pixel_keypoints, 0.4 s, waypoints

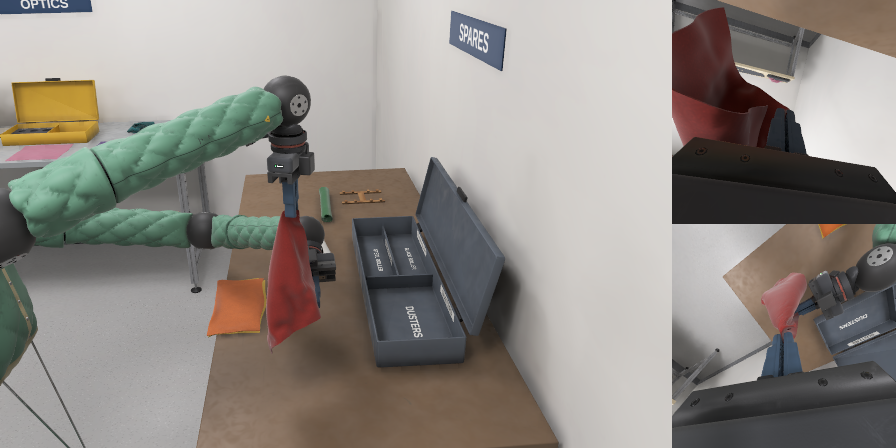R -85 -27 1120, 2 91 42, 24 -41 88, 3. L -46 163 1233, 12 67 -74, 99 -6 10, 2. Base. Camera 1686, -2 -91 -42

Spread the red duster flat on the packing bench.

R455388489457484486459475492 L474539503483601509476603510 B500500500
